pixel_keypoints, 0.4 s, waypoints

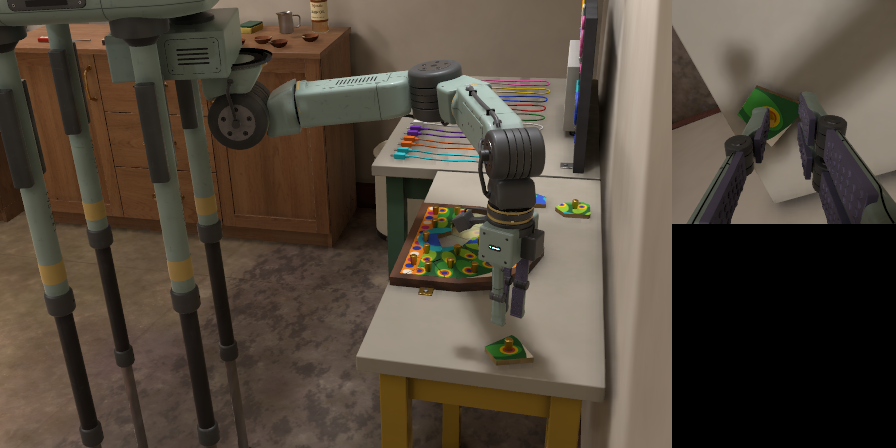R 249 125 1170, 5 89 45, 61 -38 70, 24. Base. Camera 707, -5 -90 -44

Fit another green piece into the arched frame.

R675537487664655486678634486
